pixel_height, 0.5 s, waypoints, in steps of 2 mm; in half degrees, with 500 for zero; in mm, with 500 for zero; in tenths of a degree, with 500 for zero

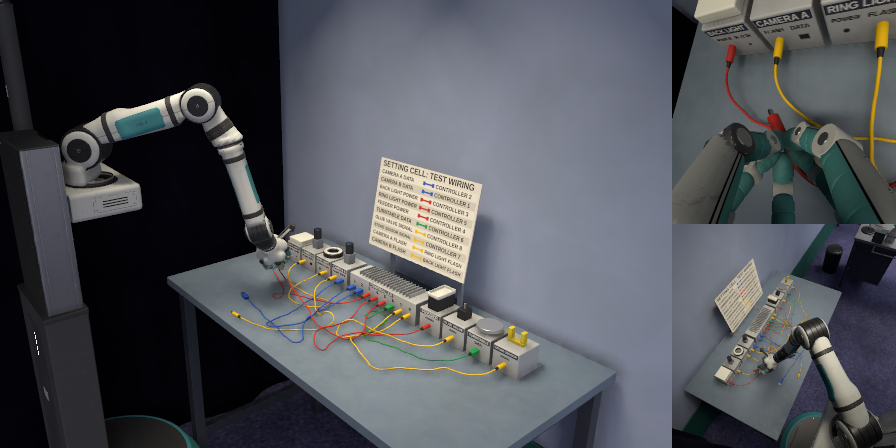R -192 842 1942, 16 71 68, -17 70 -69, 6, tips 0 -10 146, 10 -4 146, 8 9 146, -7 9 146, -10 -3 146. Base. Camera 1748, 0 34 94, 100 0 0

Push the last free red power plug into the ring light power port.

R295264443509560495494t500504498i493503496m494495496r505494496l507502496
